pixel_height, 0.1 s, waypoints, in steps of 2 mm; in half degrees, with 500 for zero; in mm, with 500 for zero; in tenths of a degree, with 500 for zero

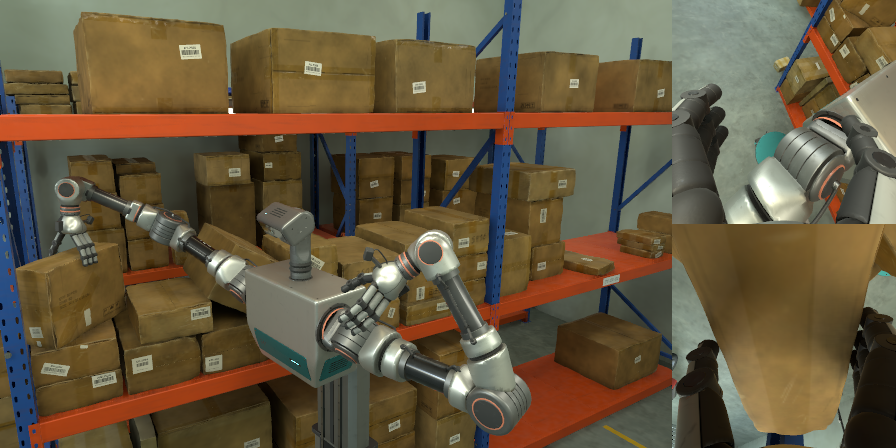R -891 476 1601, -8 100 -4, 97 7 -25, 126, tips 0 -76 145, 23 75 146, 0 74 146, -23 75 146. L 29 428 1060, -79 61 12, -5 -25 97, 116, tips 0 68 145, 23 -66 147, 0 -66 147, -23 -66 147. Base. Camera 1997, 0 22 98, 100 0 0

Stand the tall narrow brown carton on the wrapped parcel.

R070256761t500502500i500495500m500495501r500495500 L348304784500500500501t500501500i500500500m500500500r500500500 B500500500
